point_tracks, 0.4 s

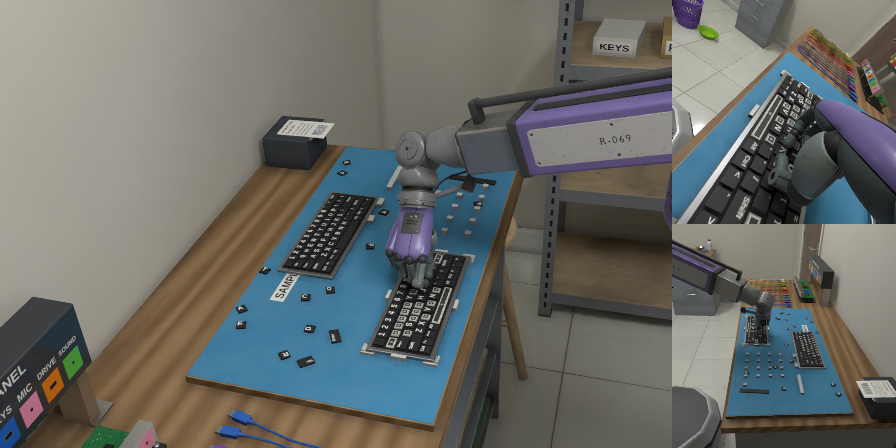R 155 105 1389, 18 84 52, -34 54 -77, 0, tips 18 34 105, 19 59 105, 7 32 70, -8 29 65, -17 31 57. Base. Camera 872, -8 -84 -54
0: (415.9, 225.7, 1.328)
1: (425.9, 280.1, 1.397)
2: (422.9, 287.0, 1.382)
3: (0.018, 0.034, 0.105)
4: (0.019, 0.059, 0.105)
5: (0.007, 0.032, 0.070)
6: (-0.008, 0.029, 0.065)
7: (-0.017, 0.031, 0.057)
base: (0.000, 0.000, 0.000)

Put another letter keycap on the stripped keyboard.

0: (417.4, 218.2, 1.330)
1: (428.3, 271.6, 1.402)
2: (423.5, 281.4, 1.381)
3: (0.018, 0.026, 0.104)
4: (0.017, 0.068, 0.106)
5: (0.007, 0.034, 0.077)
6: (-0.009, 0.030, 0.072)
7: (-0.017, 0.031, 0.065)
